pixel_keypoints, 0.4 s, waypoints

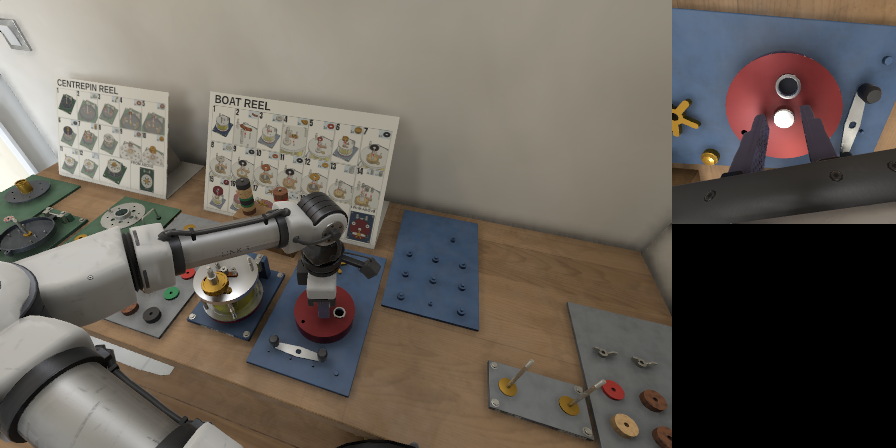R -23 156 636, 0 73 68, -2 68 -73, 34. Base. Head 18 43. Camera 602, 0 -73 -68

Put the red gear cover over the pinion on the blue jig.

R486561509488613489488626528 B500500500 E499500
